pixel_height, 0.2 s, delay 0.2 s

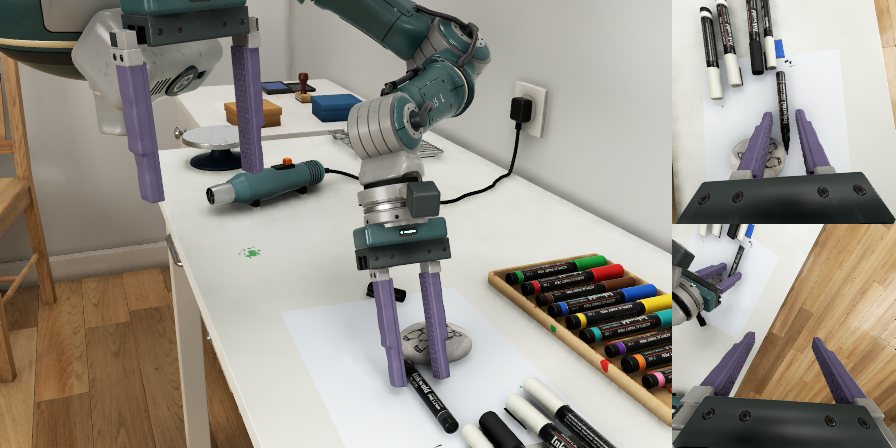R -100 163 510, 4 100 -1, -72 3 -69, 80. L 79 369 549, 14 90 -42, -95 0 -31, 32. Camera 390, 0 38 93, 100 0 0

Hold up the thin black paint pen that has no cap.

R203169227500500500460 L418374016500500500468
